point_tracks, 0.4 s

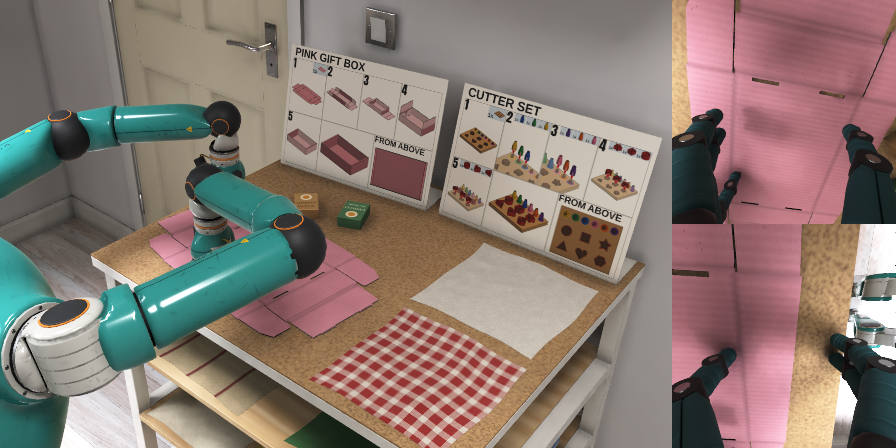R -225 129 1458, 1 85 53, -66 40 -63, 103, tips 0 -62 145, 12 58 147, -12 58 146. L -225 -3 1596, -2 85 53, 64 -40 66, 126, tips 0 75 145, 12 -74 147, -12 -74 146. Base. Camera 897, 0 -85 -53
0: (211.7, 238.2, 1.394)
1: (241.3, 276.1, 1.497)
2: (192.3, 305.7, 1.419)
3: (0.000, -0.062, 0.145)
4: (0.012, 0.058, 0.147)
5: (-0.012, 0.058, 0.146)
10: (224.6, 170.9, 1.532)
11: (252.6, 208.0, 1.644)
12: (201.3, 235.6, 1.548)
13: (0.000, 0.075, 0.145)
14: (0.012, -0.074, 0.147)
15: (-0.012, -0.074, 0.146)
base: (0.000, 0.000, 0.000)

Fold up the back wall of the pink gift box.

0: (203.4, 244.4, 1.383)
1: (229.4, 284.6, 1.480)
2: (187.1, 310.5, 1.411)
3: (0.000, -0.054, 0.146)
4: (0.012, 0.059, 0.147)
5: (-0.012, 0.059, 0.147)
10: (224.7, 170.9, 1.532)
11: (252.7, 208.1, 1.644)
12: (201.4, 235.6, 1.548)
15: (-0.012, -0.074, 0.147)
